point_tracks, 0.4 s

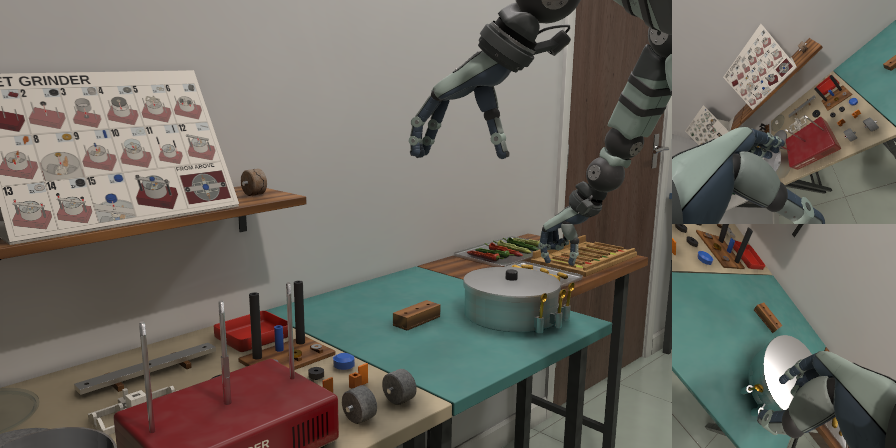R 468 73 1354, 8 99 14, -68 -4 74, 26, tips 13 13 104, 13 66 105, 5 37 62, -8 34 55. L 152 -91 786, 2 97 23, 88 9 -47, 81, tips 13 10 103, 18 -89 104, 3 -89 105, -11 -90 102. Base. Camera 573, -2 -97 -23
0: (556.4, 201.3, 1.338)
1: (568.8, 259.0, 1.337)
2: (548.5, 257.2, 1.371)
3: (0.013, 0.013, 0.104)
4: (0.013, 0.066, 0.105)
5: (0.005, 0.037, 0.062)
6: (-0.008, 0.034, 0.055)
10: (462.4, 45.9, 0.759)
11: (501.8, 149.6, 0.762)
12: (421.5, 146.9, 0.809)
13: (0.013, 0.010, 0.103)
14: (0.018, -0.089, 0.104)
15: (0.003, -0.089, 0.105)
16: (-0.011, -0.090, 0.102)
base: (0.000, 0.000, 0.000)

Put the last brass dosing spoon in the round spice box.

done
